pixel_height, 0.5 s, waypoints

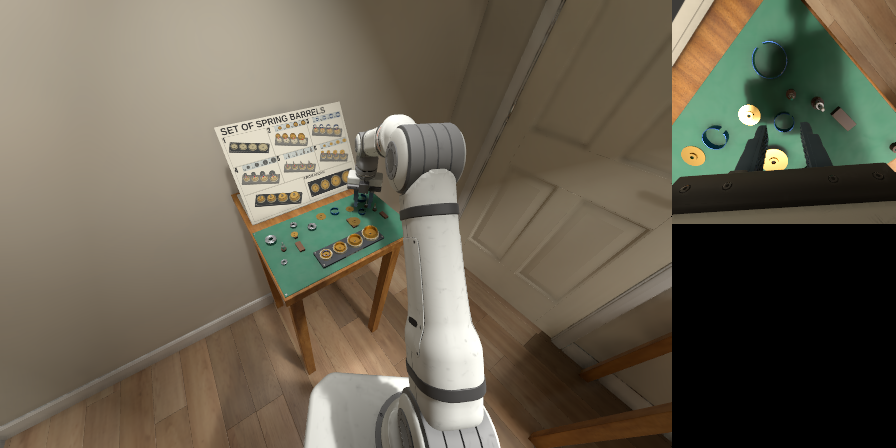R 95 551 674, 0 100 1, 98 0 -17, 37. Base. Camera 595, 0 70 72, 100 0 0

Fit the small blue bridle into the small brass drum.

R361208019500496500487 B500500500
